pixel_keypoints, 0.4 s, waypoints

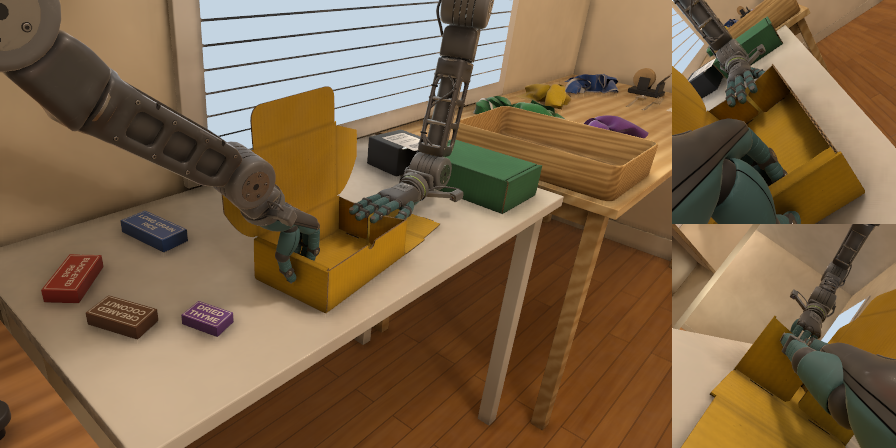R 92 35 1118, -41 91 -8, -45 -28 -85, 30, tips 55 104 74, 29 144 96, 4 153 102, -18 146 95. L -62 78 903, -4 90 44, -59 34 -74, 10, tips 15 -33 122, 20 -54 121, 4 -60 123, -12 -63 122. Base. Camera 1271, 4 -89 -46

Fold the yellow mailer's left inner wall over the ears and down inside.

R570448501549532499543527511t500500500i502489511m500500500r499494508 L462476507457580507464573500t501482495i500507499m500505500r500505500 B500500500
